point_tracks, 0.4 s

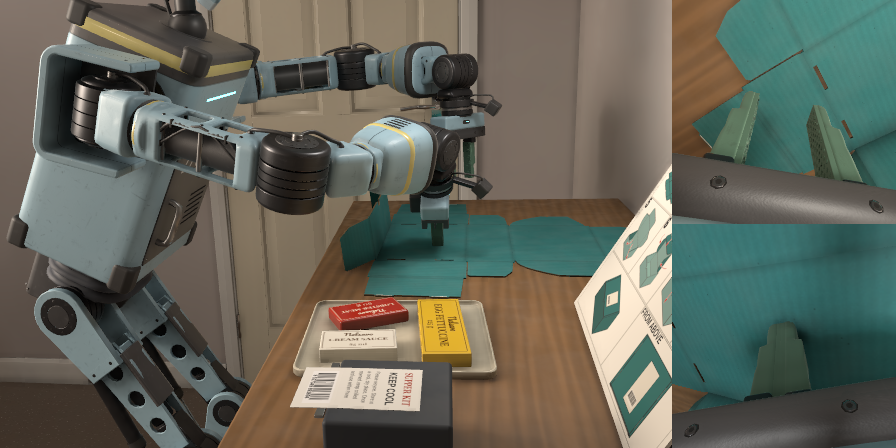R 189 28 1300, 13 76 64, -13 65 -75, 0. L 258 -104 1449, 9 98 19, -81 18 -55, 41. Base. Camera 390, -5 -96 -26
0: (434.0, 187.2, 1.223)
1: (436.9, 234.6, 1.307)
2: (436.6, 241.8, 1.292)
10: (456.3, 114.4, 1.426)
11: (448.8, 174.7, 1.432)
12: (469.6, 170.7, 1.465)
base: (0.000, 0.000, 0.000)

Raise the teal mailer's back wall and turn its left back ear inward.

0: (433.8, 195.0, 1.229)
1: (435.9, 242.1, 1.312)
2: (435.6, 249.4, 1.297)
10: (466.3, 121.9, 1.440)
11: (460.8, 181.6, 1.438)
12: (474.3, 177.9, 1.485)
